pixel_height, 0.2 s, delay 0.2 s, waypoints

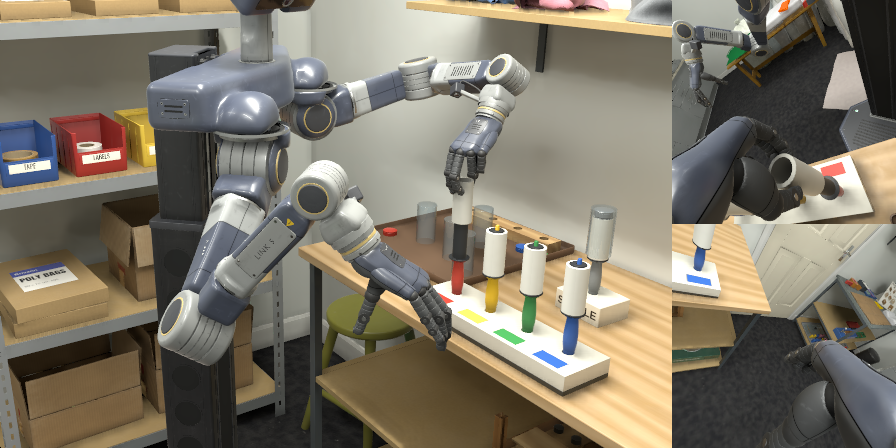R 95 514 977, 0 100 0, 98 0 -19, 96, tips 15 -12 123, 21 106 124, 4 106 125, -13 107 122, -28 104 102. L 259 451 1481, 1 100 2, 68 -2 74, 32, tips 16 -22 124, 23 -70 126, 6 -69 125, -10 -43 56, -22 -41 51. Base. Camera 731, 0 34 94, 100 -1 0

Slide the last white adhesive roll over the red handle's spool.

R399330216 L463190268500500500485t500488498i499508498m501506498r500501501l500500500 B500500500
